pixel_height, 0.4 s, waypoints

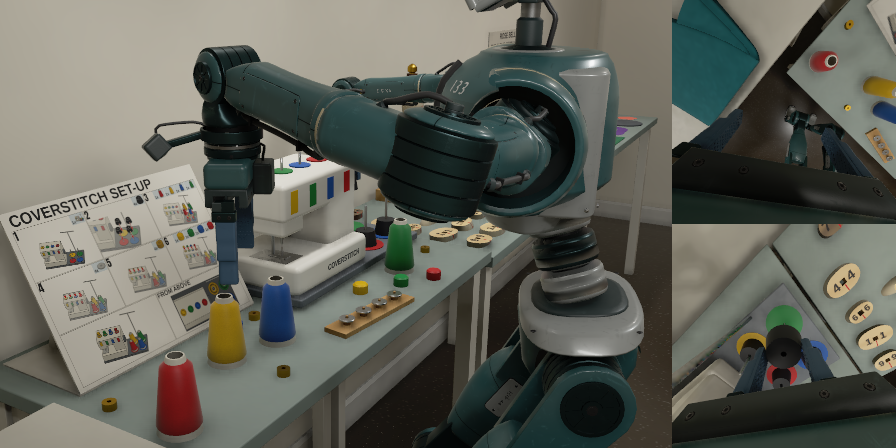R 27 447 1845, 0 100 1, 85 0 53, 47. L -116 302 855, 1 100 1, 4 -1 100, 110. Base. Camera 599, 0 30 96, 100 0 0

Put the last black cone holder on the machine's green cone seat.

R346179143500500500493 L237254297 B500500500
